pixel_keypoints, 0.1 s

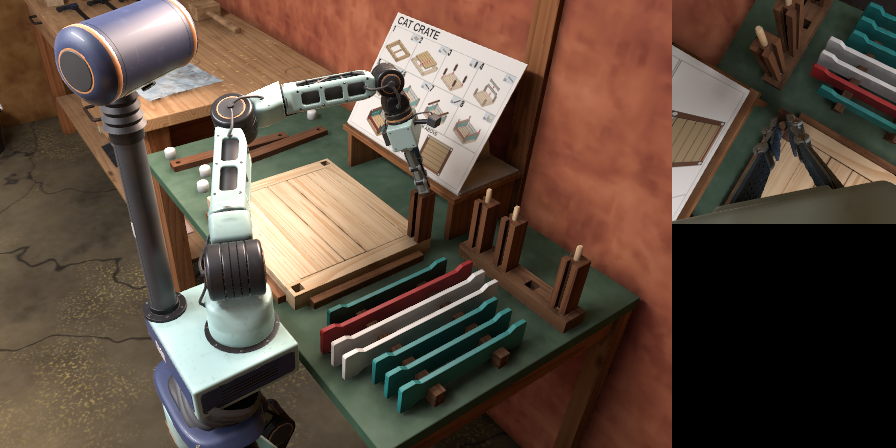R 214 -99 1498, 35 80 49, -20 58 -79, 12. Base. Camera 1001, 0 -81 -58

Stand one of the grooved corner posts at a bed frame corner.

R571376499587432503585446496 B500500500
